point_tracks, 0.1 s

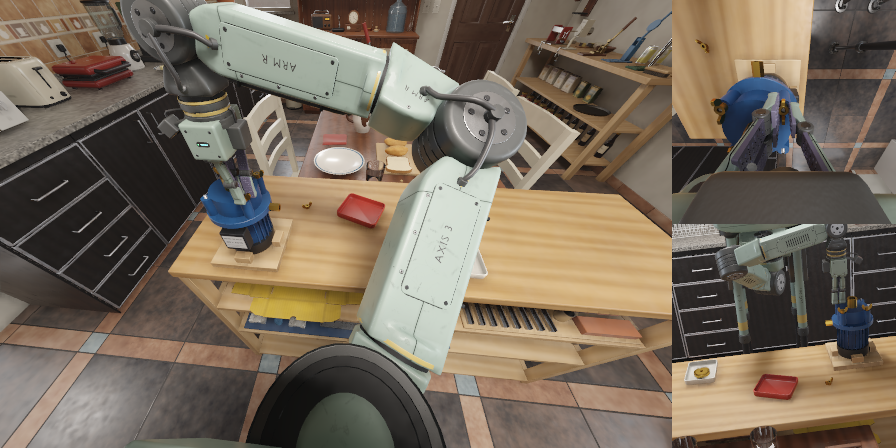R -185 -60 435, 0 69 73, -10 72 -68, 11. Base. Head 5 47. Camera 490, 0 -68 -73
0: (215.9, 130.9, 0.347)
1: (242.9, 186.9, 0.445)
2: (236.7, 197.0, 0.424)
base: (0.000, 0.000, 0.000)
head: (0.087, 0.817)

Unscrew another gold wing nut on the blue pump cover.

0: (215.7, 130.5, 0.347)
1: (241.3, 188.4, 0.441)
2: (238.2, 194.9, 0.427)
